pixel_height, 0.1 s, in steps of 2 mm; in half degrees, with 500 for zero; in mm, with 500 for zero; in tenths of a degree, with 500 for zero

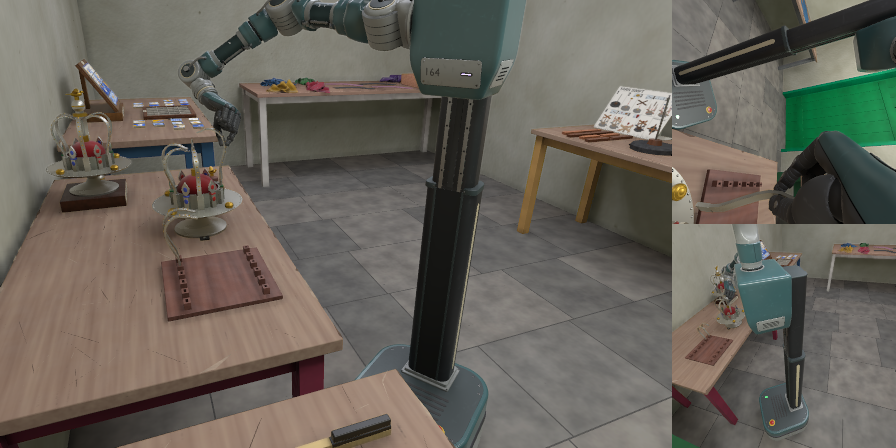R -302 299 1236, -2 82 -58, 98 -9 -16, 0, tips 15 39 125, 16 54 125, 7 45 63, -10 43 56, -22 42 51. Base. Camera 1308, 1 40 92, 100 -3 0

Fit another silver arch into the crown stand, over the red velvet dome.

R223145495501493500500t501511497i502490497m500500500r500499500l500500501 B500500500
